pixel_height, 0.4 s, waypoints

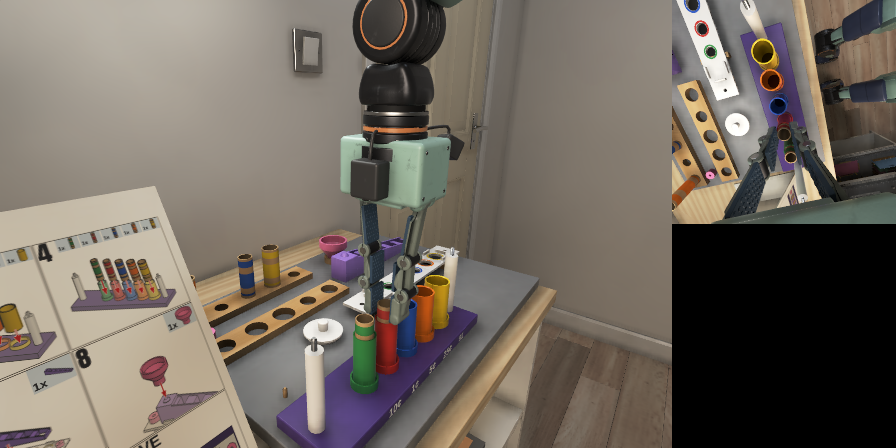R 56 219 384, -1 100 1, 75 1 -66, 22. Base. Camera 345, 0 32 95, 100 1 0

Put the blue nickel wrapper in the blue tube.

R386294130500500500508 B500500500
